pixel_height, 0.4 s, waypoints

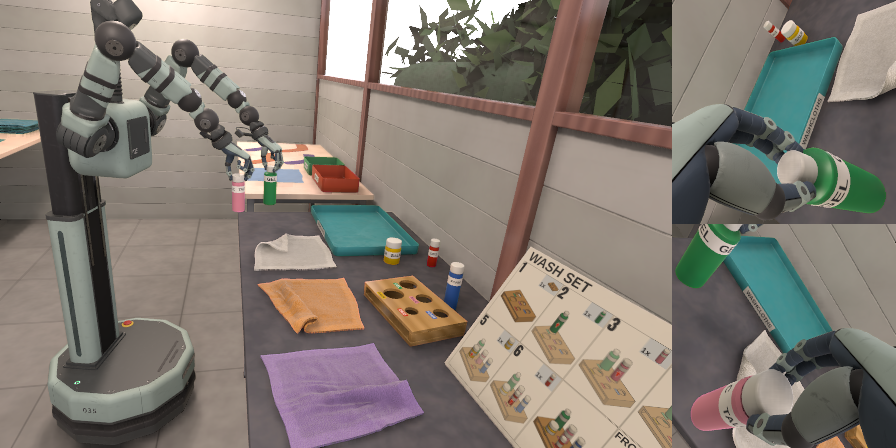R -282 344 1306, 0 100 0, 91 0 40, 31, tips 12 14 104, 20 59 105, 5 58 105, -9 36 46. L -211 356 1517, 0 100 0, -96 0 27, 20, tips 12 -22 104, 21 -55 106, 5 -55 105, -9 -34 49. Base. Camera 578, 3 34 94, 100 -8 0

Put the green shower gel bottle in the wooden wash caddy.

R238176234500500500485t504523494i498487497m500490497r500500500 L270166224500500500485t503479493i497512496m499510496r500499499 B500500500
